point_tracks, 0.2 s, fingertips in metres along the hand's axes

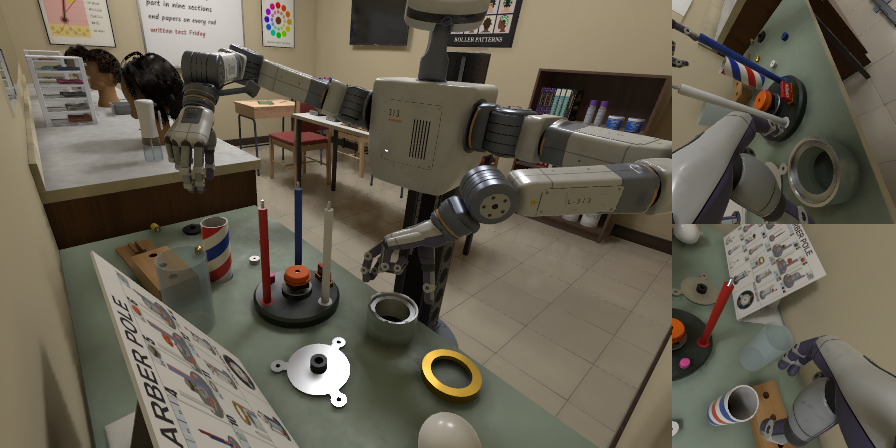R -266 -89 692, -6 90 43, -1 43 -90, 62, tips 15 8 124, 24 85 126, 6 85 125, -10 40 66, -21 40 59. L 112 112 629, -20 96 21, 84 27 -47, 96, tips 15 12 123, 24 -104 125, 6 -106 126, -10 -40 66, -22 -39 59. Base. Camera 470, 5 -90 -44
0: (195.5, 116.5, 0.640)
1: (209.1, 172.3, 0.729)
2: (194.6, 185.3, 0.655)
3 thumb: (0.015, 0.008, 0.124)
4 index: (0.024, 0.085, 0.126)
5 middle: (0.006, 0.085, 0.125)
6 ring: (-0.010, 0.040, 0.066)
7 little: (-0.021, 0.040, 0.059)
10: (412.8, 221.1, 0.604)
11: (427.6, 296.3, 0.601)
12: (368.7, 273.4, 0.656)
13 thumb: (0.015, 0.012, 0.123)
14 index: (0.024, -0.104, 0.125)
15 middle: (0.006, -0.106, 0.126)
16 ring: (-0.010, -0.040, 0.066)
17 little: (-0.022, -0.039, 0.059)
base: (0.000, 0.000, 0.000)

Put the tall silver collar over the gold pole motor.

0: (181.9, 120.4, 0.652)
1: (199.9, 175.0, 0.741)
2: (179.1, 187.7, 0.667)
6 ring: (-0.010, 0.041, 0.066)
7 little: (-0.022, 0.040, 0.058)
10: (412.6, 221.0, 0.603)
11: (427.4, 296.2, 0.601)
12: (368.5, 273.3, 0.656)
14 index: (0.024, -0.106, 0.124)
